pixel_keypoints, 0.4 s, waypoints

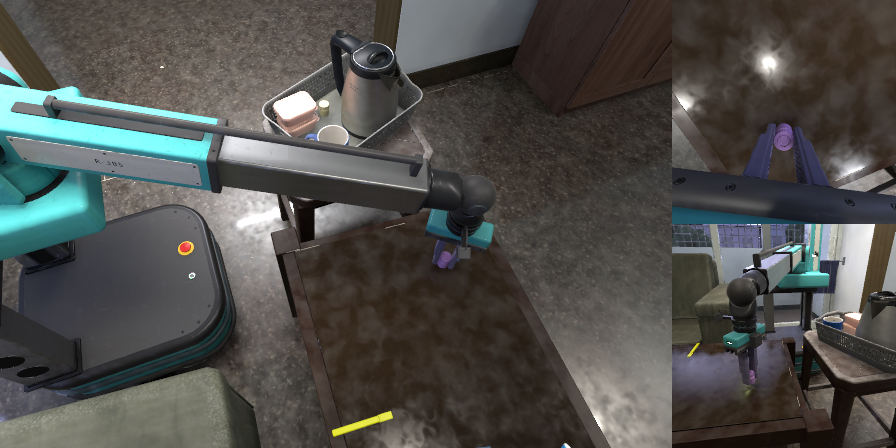R 256 86 1016, 0 52 86, -94 -28 17, 26. Camera 1432, 0 -51 -86

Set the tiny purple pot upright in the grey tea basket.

R590426440585476449577474443
